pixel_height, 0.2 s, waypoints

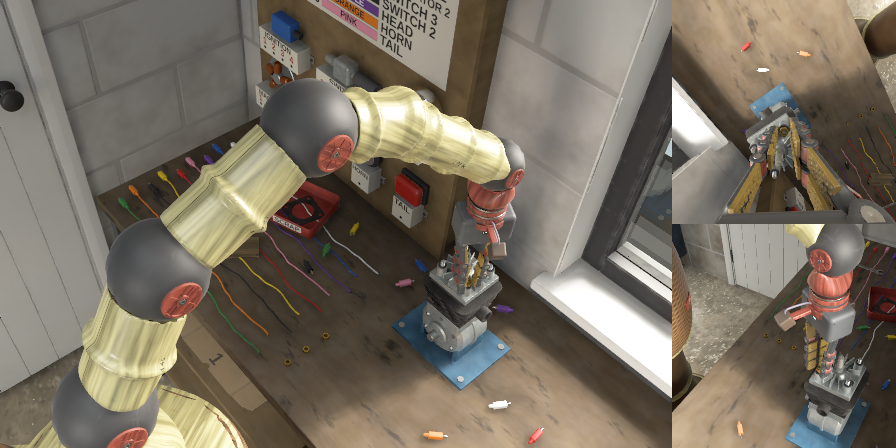R 257 1047 849, -1 100 1, -99 -1 -15, 20. Base. Camera 1306, 1 73 68, 100 -2 0

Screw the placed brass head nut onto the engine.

R468276259501443499500 B501501500
